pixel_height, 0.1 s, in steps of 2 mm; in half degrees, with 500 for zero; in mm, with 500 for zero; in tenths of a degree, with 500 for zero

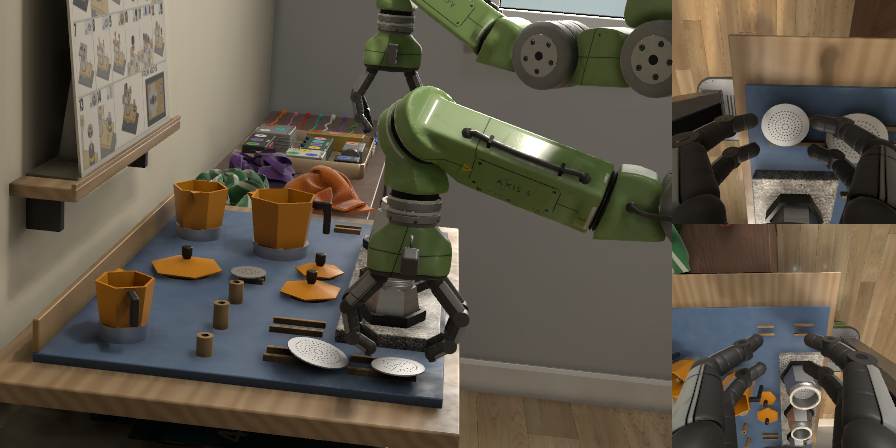R 106 308 1758, 0 100 -1, 100 0 -10, 45, tips 19 -30 147, 18 31 146, -18 30 147, -18 -30 146. L 108 458 1151, 0 100 -7, -99 1 11, 53, tips 18 35 134, 18 -35 134, -18 -35 135, -18 35 134. Base. Camera 1329, 2 26 96, 100 -8 0

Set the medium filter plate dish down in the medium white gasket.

R386124510i500500500m500500500r500500500 L399357432500500500501t500500501i500500500m500500500r500500500 B500500500
